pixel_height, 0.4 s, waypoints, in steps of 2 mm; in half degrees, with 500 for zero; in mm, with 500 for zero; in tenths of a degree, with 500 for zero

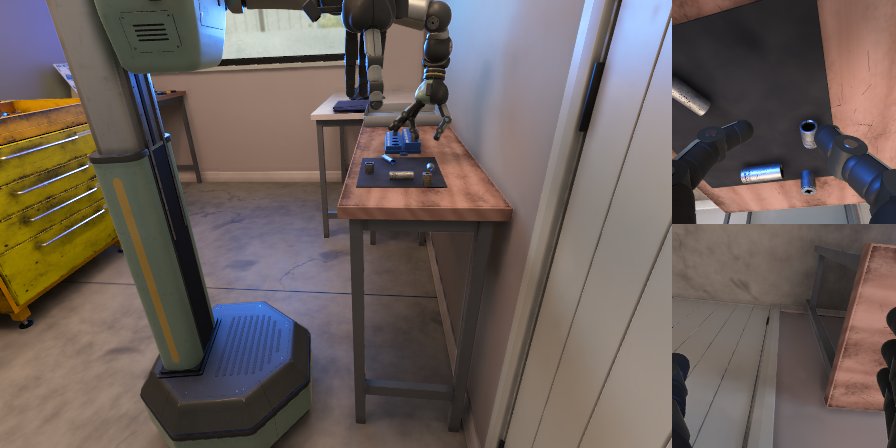R 49 65 604, 0 100 0, -5 0 100, 126, tips 0 -75 145, 23 74 147, 0 74 147, -23 74 147. L 255 237 1050, -13 96 -24, 90 1 -44, 41, tips 0 30 145, 23 -102 129, 0 -28 147, -23 -103 129. Base. Camera 1128, -2 44 90, 100 5 0

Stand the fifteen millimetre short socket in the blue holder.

R367091531 L431149429466471511500t500500500i500501501m500500500r500499499 B500500500
